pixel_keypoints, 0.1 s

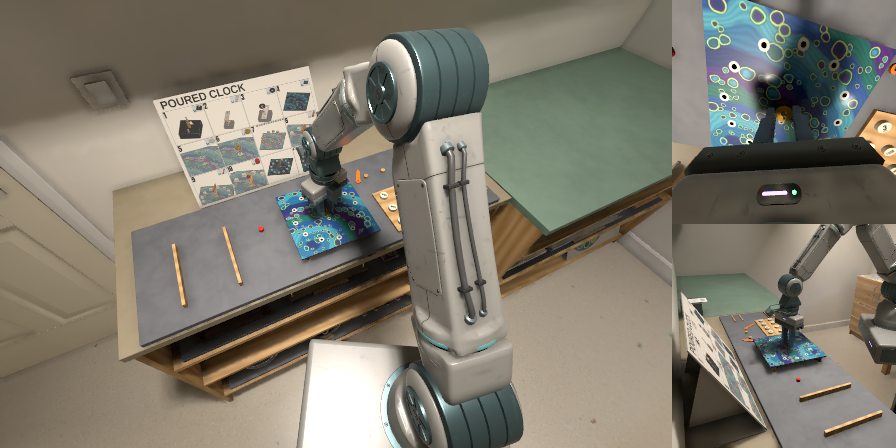R -27 -41 818, 0 60 80, 73 -55 41, 24. Base. Camera 696, 0 -59 -80

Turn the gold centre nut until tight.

R487428502483478510495475494 B500500500
